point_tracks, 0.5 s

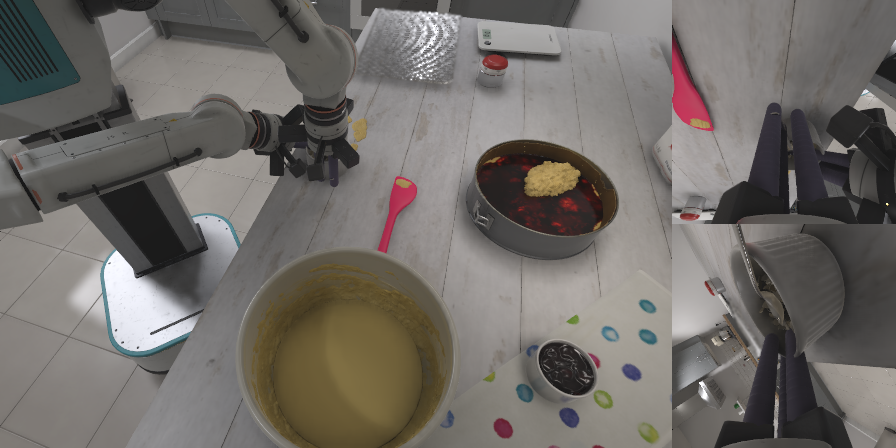R -39 -181 793, 63 -9 77, -3 99 15, 12. L -12 -91 706, 2 52 85, -100 5 -1, 15. Camera 551, -3 -61 -79
0: (273.8, 132.6, 0.701)
1: (316.7, 130.1, 0.791)
2: (316.3, 145.6, 0.796)
10: (325.8, 128.2, 0.603)
11: (319.1, 175.4, 0.706)
12: (337.8, 174.4, 0.706)

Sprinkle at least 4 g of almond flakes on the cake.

0: (274.0, 133.8, 0.702)
1: (316.6, 131.8, 0.793)
2: (316.2, 145.6, 0.797)
10: (324.6, 106.3, 0.591)
11: (320.0, 163.6, 0.685)
12: (336.2, 162.7, 0.685)
